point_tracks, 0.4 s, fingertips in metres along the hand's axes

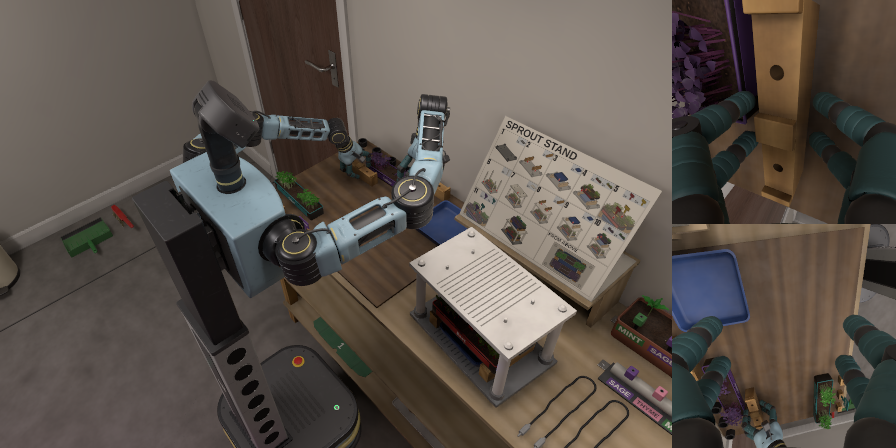R 232 -124 1465, -5 77 64, -85 30 -43, 91, tips 19 -54 131, 19 53 131, -19 53 132, -19 -54 131. L 86 -207 1931, 39 48 79, -69 72 -9, 43, tips 19 29 131, 19 -30 131, -19 -30 131, -19 30 131. Base. Camera 1254, -10 -71 -70
0: (424.8, 141.8, 1.388)
1: (433.1, 173.8, 1.488)
2: (402.1, 184.3, 1.441)
3 thumb: (0.019, -0.054, 0.131)
4 index: (0.019, 0.053, 0.131)
5 middle: (-0.019, 0.053, 0.132)
6 ring: (-0.019, -0.054, 0.131)
10: (346.2, 147.8, 1.836)
11: (352.4, 172.9, 1.928)
12: (364.1, 160.9, 1.934)
13 thumb: (0.019, 0.029, 0.131)
14 index: (0.019, -0.030, 0.131)
15 middle: (-0.019, -0.030, 0.131)
16 ring: (-0.019, 0.030, 0.131)
base: (0.000, 0.000, 0.000)

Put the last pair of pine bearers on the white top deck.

0: (424.8, 141.8, 1.388)
1: (433.1, 173.8, 1.489)
2: (402.0, 184.3, 1.441)
3 thumb: (0.019, -0.055, 0.131)
5 middle: (-0.019, 0.053, 0.131)
6 ring: (-0.019, -0.055, 0.131)
10: (346.3, 147.8, 1.836)
11: (353.6, 171.7, 1.928)
12: (362.9, 162.2, 1.933)
13 thumb: (0.019, 0.022, 0.131)
14 index: (0.019, -0.023, 0.131)
15 middle: (-0.019, -0.023, 0.131)
16 ring: (-0.019, 0.022, 0.131)
